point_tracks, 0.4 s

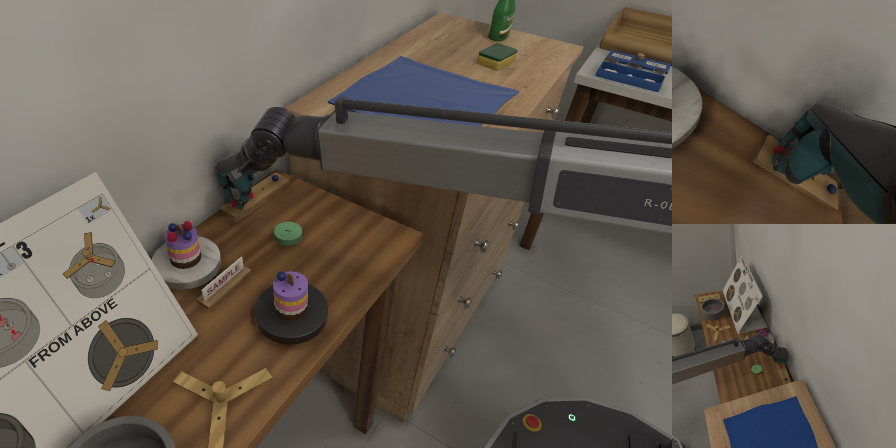R -207 -48 1062, -3 76 65, -77 -43 46, 0, tips 15 37 122, 15 64 122, 7 34 82, -9 30 74, -18 31 66. Base. Camera 1495, 3 -76 -65
0: (229.1, 150.8, 0.984)
1: (238.5, 201.9, 1.058)
2: (231.9, 197.9, 1.067)
3: (0.015, 0.037, 0.122)
4: (0.015, 0.064, 0.122)
5: (0.007, 0.034, 0.082)
6: (-0.009, 0.030, 0.074)
7: (-0.018, 0.031, 0.066)
base: (0.000, 0.000, 0.000)

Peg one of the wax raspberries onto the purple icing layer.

0: (228.7, 148.4, 0.980)
1: (238.2, 199.8, 1.054)
2: (231.6, 195.9, 1.063)
3: (0.016, 0.042, 0.120)
4: (0.016, 0.060, 0.122)
5: (0.006, 0.033, 0.079)
6: (-0.009, 0.029, 0.070)
7: (-0.016, 0.031, 0.064)
